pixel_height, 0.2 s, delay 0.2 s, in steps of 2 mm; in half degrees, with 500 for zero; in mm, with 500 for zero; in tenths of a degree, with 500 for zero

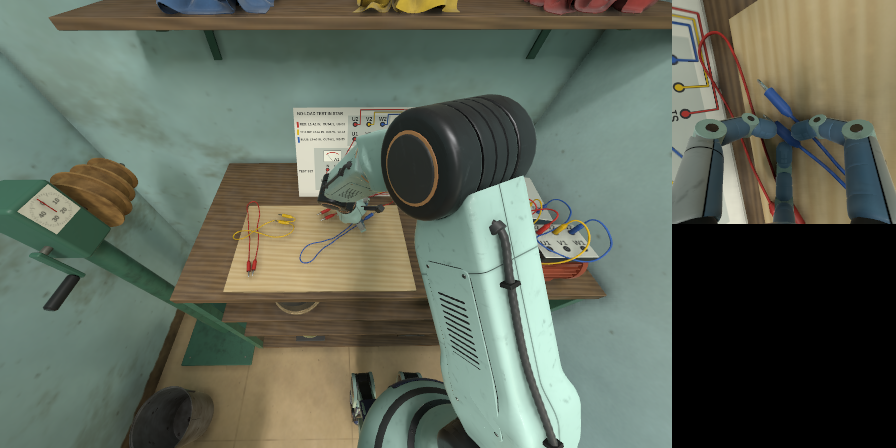R 81 604 489, 34 86 39, -58 51 -63, 19, tips 0 -17 133, 14 9 132, -15 9 132. Base. Camera 1521, 0 80 60, 100 0 0

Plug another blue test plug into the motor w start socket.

R358216458500500500501t500500500i503499502m500500500 B500500500
